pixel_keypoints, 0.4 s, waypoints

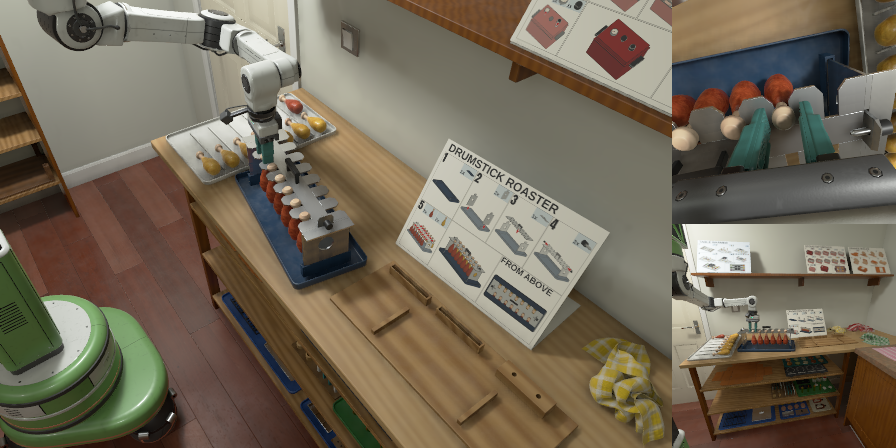R -186 -184 1423, -4 67 74, -43 -68 59, 33. Base. Camera 1905, 0 -73 -68

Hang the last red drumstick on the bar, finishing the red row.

R423312488431382481424367484 B500500500
